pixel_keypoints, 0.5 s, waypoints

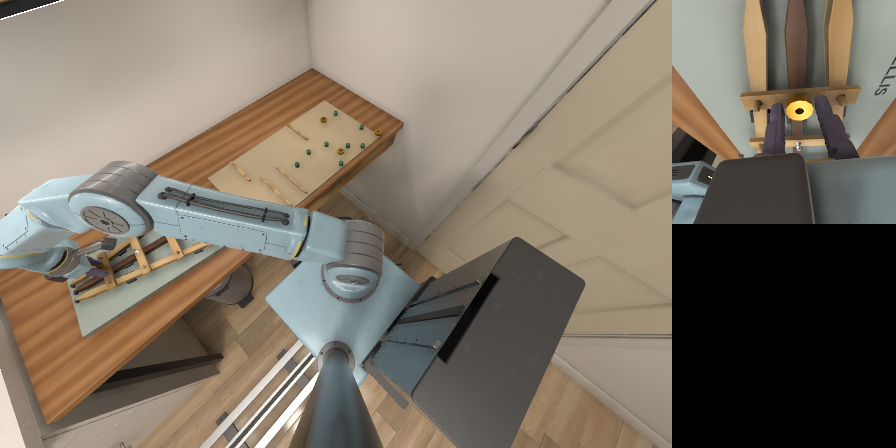R -643 132 613, 0 44 90, -72 -62 31, 31. Base. Camera 1546, 0 -44 -90

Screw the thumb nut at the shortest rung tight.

R222542515281559531260566495 B500500500
